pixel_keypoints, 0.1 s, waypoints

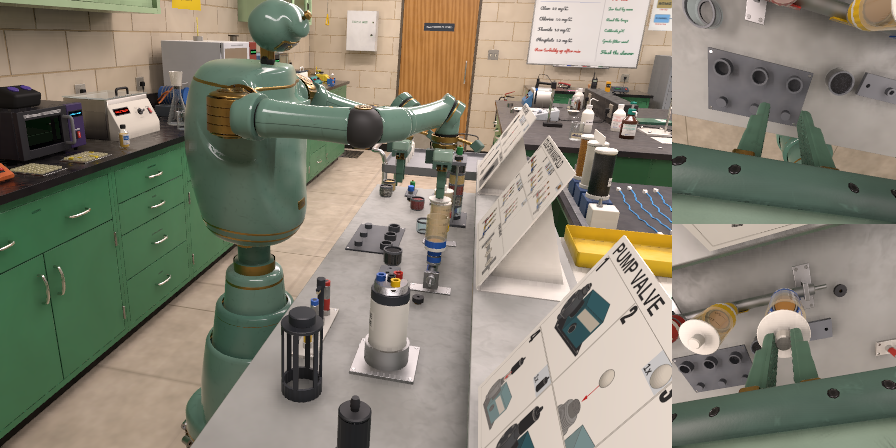R 273 -83 1420, -2 94 33, -24 32 -92, 16. L 197 -145 1663, -3 94 34, -24 32 -92, 31. Base. Camera 645, 3 -94 -33

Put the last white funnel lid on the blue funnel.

R606387501603453496602456506 L565371500561431500564425500 B500501500
